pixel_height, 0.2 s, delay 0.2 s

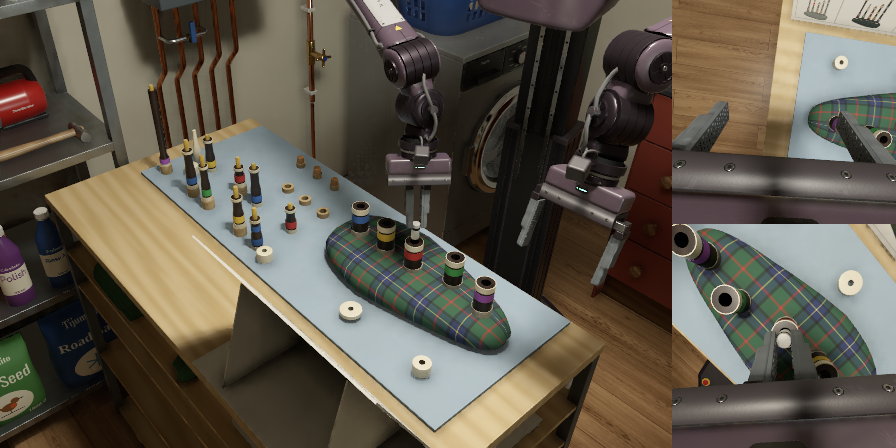R 143 725 972, 1 96 -29, -100 0 -3, 13. L 320 613 736, -25 94 -24, -69 0 73, 110. Base. Camera 903, 0 60 80, 100 0 0

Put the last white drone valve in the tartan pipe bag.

R415221174500500500487 L560255290 B500500500
